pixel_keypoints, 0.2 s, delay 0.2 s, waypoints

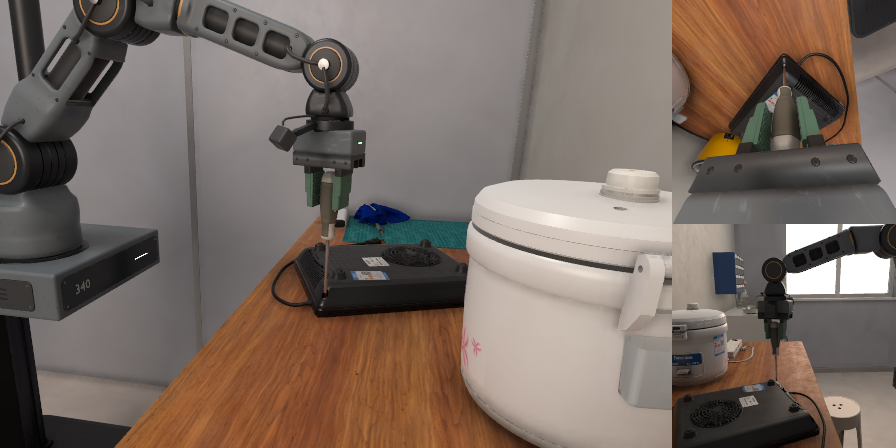R -12 -38 662, -3 97 26, -90 -14 42, 32. Camera 313, 4 -97 -24

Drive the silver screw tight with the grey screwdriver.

R493344501494467504487463496
